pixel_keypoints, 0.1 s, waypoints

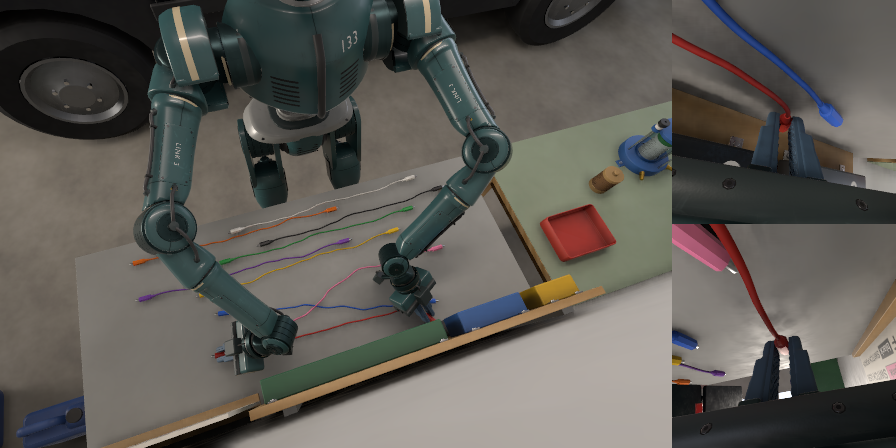R -264 304 857, -73 39 57, 19 91 -37, 11. L 232 231 935, 49 72 49, 67 -67 32, 11. Base. Camera 1760, 5 -39 -92

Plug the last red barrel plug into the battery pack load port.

R426663492394678486395690491 L570576487591618486587626490 B500500500
